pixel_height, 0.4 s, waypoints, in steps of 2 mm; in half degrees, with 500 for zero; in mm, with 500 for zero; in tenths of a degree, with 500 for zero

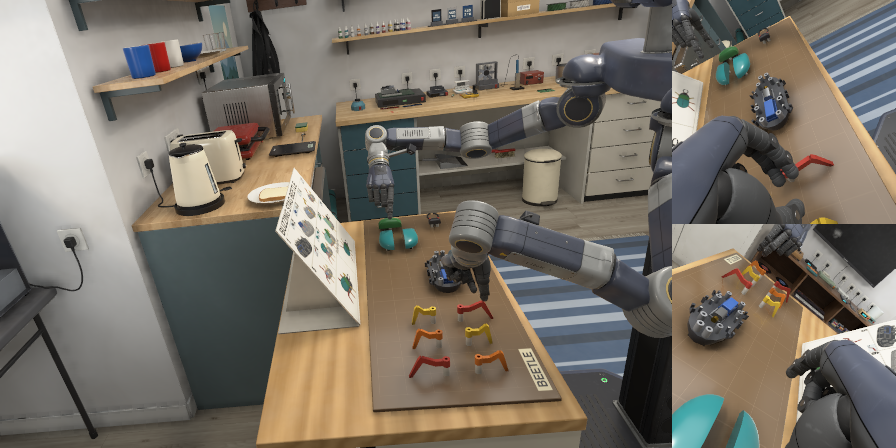R 89 539 1206, -1 97 -25, -3 -25 -97, 62, tips 15 -6 124, 15 99 125, 6 44 74, -10 40 66, -22 39 59. L 225 534 766, 20 98 1, 9 -1 -100, 18, tips 15 -29 123, 23 -62 125, 6 -62 124, -10 -40 65, -22 -39 59. Base. Camera 1480, -5 42 91, 99 12 0

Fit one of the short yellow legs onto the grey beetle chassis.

R388211470500500500501t500500500i500500500m500500500r500500500l500500499 L482313451501514498496t500496500i500501500m500502500r500500501l501500500
